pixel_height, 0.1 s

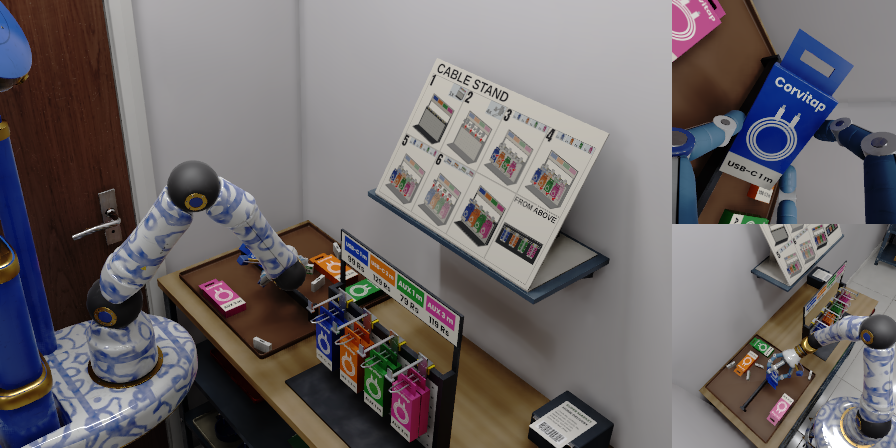R -136 1151 1644, -16 45 88, 59 -66 45, 63, tips 0 -47 146, 29 21 145, -29 21 145. Base. Camera 1290, 0 54 84, 100 0 0

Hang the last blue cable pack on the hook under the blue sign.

R276272136512522515485t500515498i495491498m504490498
